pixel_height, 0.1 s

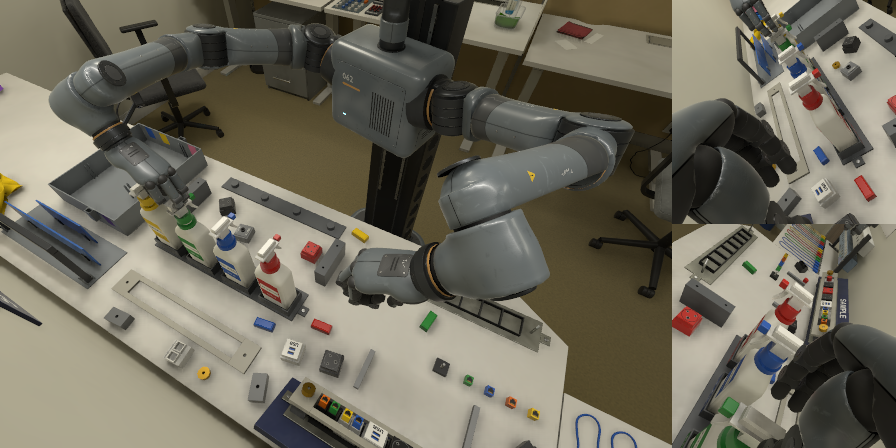R -353 522 477, 0 100 1, 82 1 -57, 34, tips 16 22 124, 26 72 124, 6 72 125, -13 41 66. L 60 464 221, -2 100 0, 93 2 -37, 36, tips 17 -21 124, 26 -73 125, 6 -73 124, -13 -40 66. Base. Camera 794, 0 79 61, 100 0 0

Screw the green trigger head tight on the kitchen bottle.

R172197265500500500492t500506499i500496500m500494499r500500500 L375293330500500500501t500501500i500500500m500500500r500500500
